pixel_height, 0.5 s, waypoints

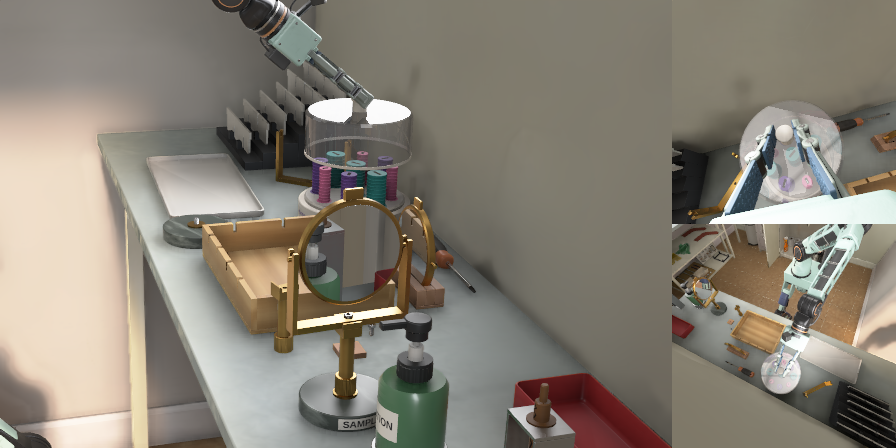R 50 448 1845, 74 64 21, 28 -1 -96, 28. Base. Camera 678, 1 35 94, 100 -3 0

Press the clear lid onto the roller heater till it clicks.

R355094226500499501472 B500500500
